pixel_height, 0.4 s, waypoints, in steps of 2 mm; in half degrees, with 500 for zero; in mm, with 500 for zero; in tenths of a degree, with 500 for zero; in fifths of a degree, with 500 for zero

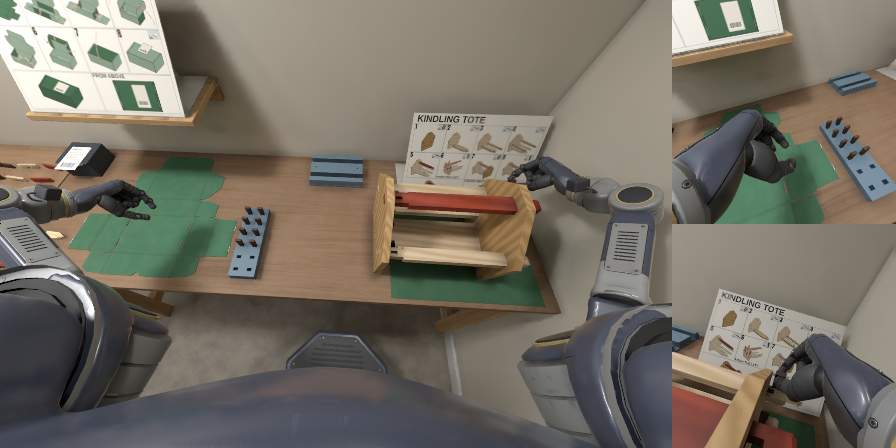R 484 522 432, -39 86 33, 13 -30 95, 0, tips 15 39 124, 16 57 125, 7 45 63, -10 43 56, -22 42 51. L -490 533 346, 50 87 -3, -6 0 -100, 9, tips 15 -30 125, 15 -63 126, 6 -44 75, -10 -40 66, -22 -39 60. Base. Head 4 60. Camera 1605, 0 87 50, 100 0 0

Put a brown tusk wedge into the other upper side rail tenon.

R508183537500500500501t502510497i501491497m500500500r500499500l500500500 L146210536500500500500t500500500i500500500m500500500r500500500l500500500 B500500500 E499500
